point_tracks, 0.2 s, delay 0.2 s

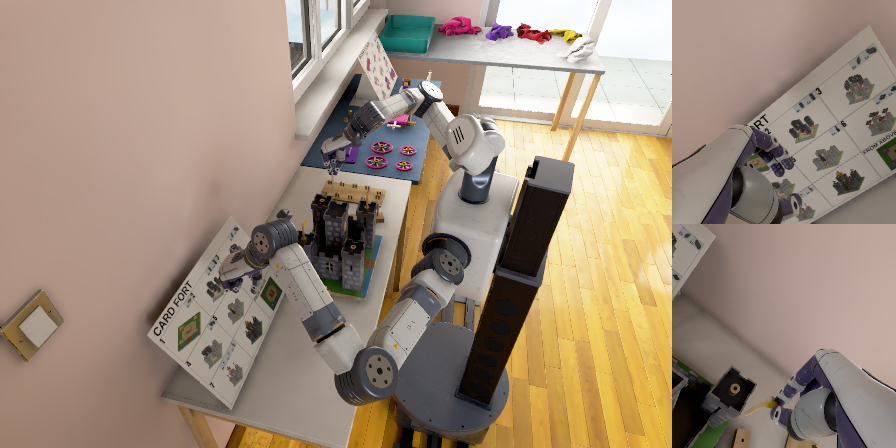R -11 -171 1416, -2 75 66, -98 -15 15, 0, tips 15 40 124, 18 52 126, 6 45 64, -10 42 57, -22 41 52. L -215 150 1039, 2 76 65, 96 16 -21, 27, tips 15 -26 124, 24 -68 125, 7 -68 125, -10 -40 66, -22 -39 59. Base. Camera 1060, -2 -76 -65
0: (332.2, 137.3, 1.337)
1: (334.6, 170.5, 1.414)
2: (328.6, 169.6, 1.417)
3: (0.015, 0.040, 0.124)
4: (0.018, 0.052, 0.126)
5: (0.006, 0.045, 0.064)
6: (-0.010, 0.042, 0.057)
7: (-0.022, 0.041, 0.052)
10: (235.4, 249.8, 0.960)
11: (253.2, 288.1, 1.034)
12: (234.9, 284.4, 1.044)
13: (0.015, -0.026, 0.124)
14: (0.024, -0.068, 0.125)
15: (0.007, -0.068, 0.125)
16: (-0.010, -0.040, 0.066)
17: (-0.022, -0.039, 0.059)
base: (0.000, 0.000, 0.000)

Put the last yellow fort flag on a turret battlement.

0: (322.7, 138.2, 1.310)
1: (324.8, 171.9, 1.388)
2: (319.0, 170.3, 1.393)
3: (0.016, 0.048, 0.122)
4: (0.019, 0.043, 0.123)
6: (-0.010, 0.042, 0.058)
7: (-0.021, 0.040, 0.053)
10: (235.4, 249.9, 0.960)
11: (253.2, 288.2, 1.033)
12: (234.9, 284.4, 1.043)
15: (0.007, -0.067, 0.125)
16: (-0.010, -0.041, 0.065)
17: (-0.021, -0.039, 0.059)
